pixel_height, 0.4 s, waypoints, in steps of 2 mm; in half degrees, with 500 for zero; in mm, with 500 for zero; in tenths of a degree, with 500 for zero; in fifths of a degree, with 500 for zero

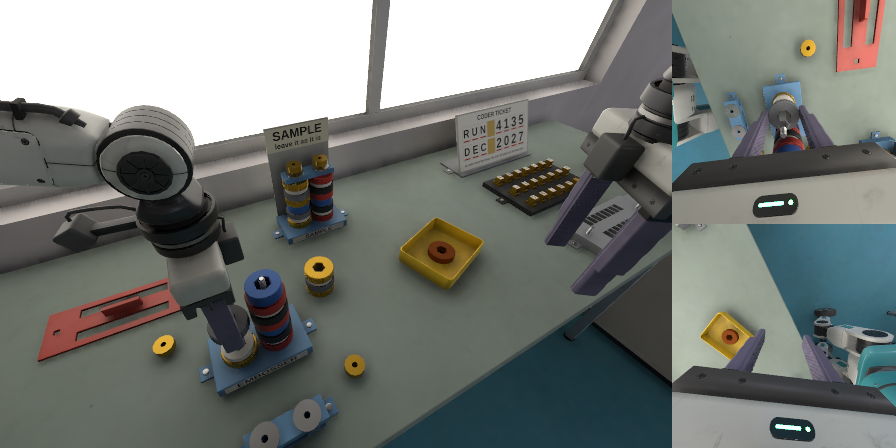R 296 276 246, 0 100 0, -14 0 -99, 69. L -151 373 216, 0 100 0, -45 0 89, 55. Base. Head -4 41. Camera 1328, 0 66 75, 100 0 0

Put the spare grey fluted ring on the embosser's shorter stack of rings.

R571258526500499501500 L234336457500499500490 B500500500 E501499
